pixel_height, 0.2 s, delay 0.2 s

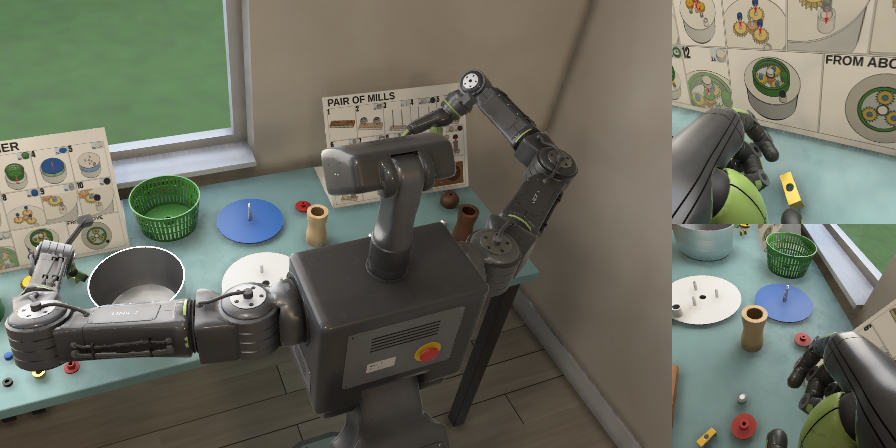R 257 860 1188, -7 91 -42, -98 1 18, 24, tips 16 20 106, 17 74 108, 6 44 74, -10 40 66, -22 39 60. L -550 1048 944, 19 93 33, 88 -1 -48, 27, tips 16 -17 107, 16 -77 107, 6 -43 74, -10 -41 66, -21 -39 60. Base. Camera 1079, 4 67 74, 100 -6 0

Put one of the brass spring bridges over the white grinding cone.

R417160218500500500501t500500500i500500500m500500500l500500500 L073276008500499501495t500497500i500503500m500500499r500500500l501500500 B500500500
